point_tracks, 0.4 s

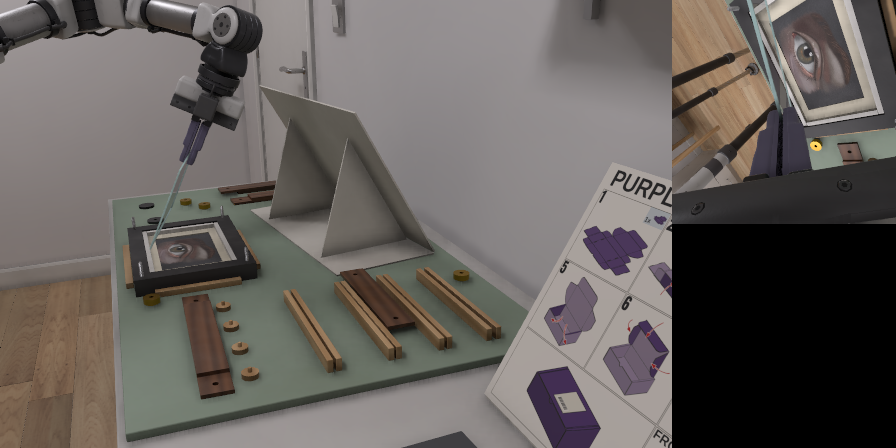R -249 -115 1164, -40 88 26, 91 36 19, 2. Base. Camera 456, -4 -95 -32
0: (212.8, 88.8, 1.133)
1: (181.5, 152.5, 1.162)
2: (193.7, 157.3, 1.166)
base: (0.000, 0.000, 0.000)

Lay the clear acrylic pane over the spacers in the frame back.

0: (215.0, 108.8, 1.143)
1: (184.0, 171.4, 1.173)
2: (195.2, 175.8, 1.177)
